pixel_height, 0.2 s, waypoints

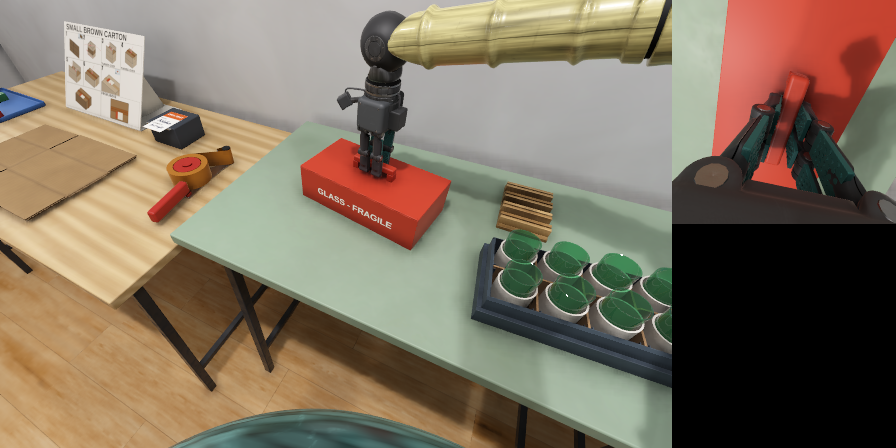R 82 386 575, 0 100 0, 61 1 79, 17. Base. Camera 498, 0 70 71, 100 0 0

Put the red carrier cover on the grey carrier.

R374162112500500500483 B500500500
